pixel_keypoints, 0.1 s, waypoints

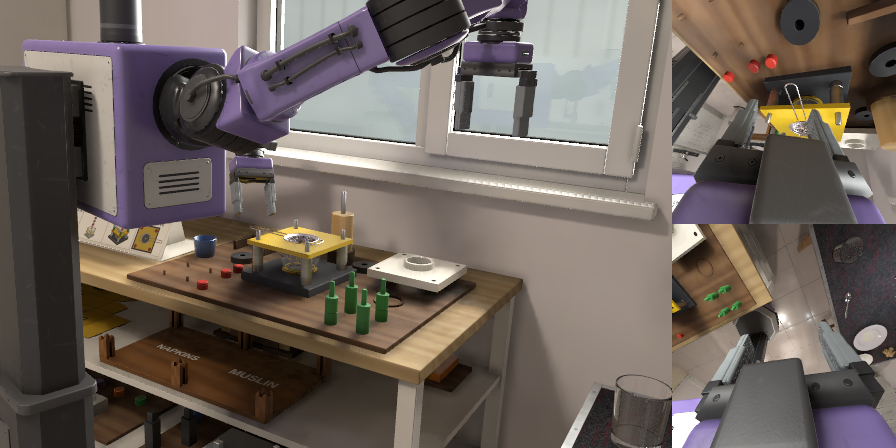R 237 -152 1043, -4 97 24, 69 20 -70, 94. L -190 -34 1591, 11 97 -22, 88 1 48, 72. Base. Camera 515, 4 -97 -24

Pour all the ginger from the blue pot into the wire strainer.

R660232501622346501685358501 L414412519425484497387476524 B500500500
